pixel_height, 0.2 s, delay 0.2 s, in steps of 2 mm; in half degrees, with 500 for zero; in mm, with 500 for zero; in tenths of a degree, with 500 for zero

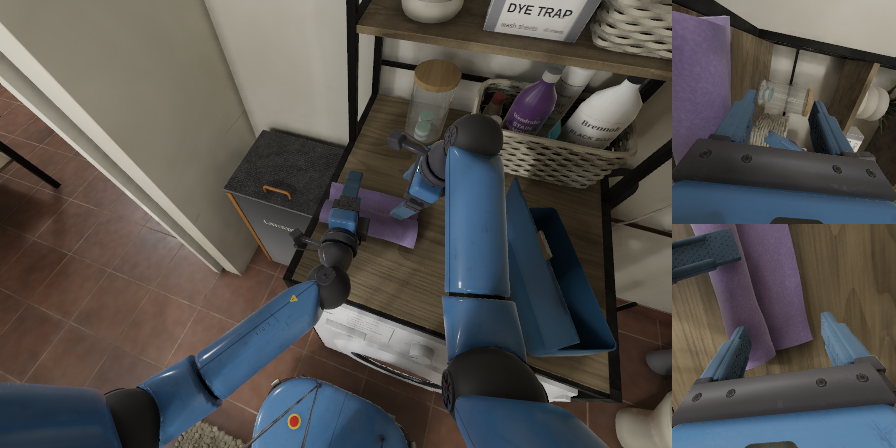R 119 531 368, -27 93 25, 37 -14 92, 84. L 11 511 370, 22 14 96, 4 -99 13, 64. Base. Camera 1555, -5 87 49, 100 5 0

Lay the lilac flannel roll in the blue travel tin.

R403190512500499500500 L352193518500501500500 B500500500
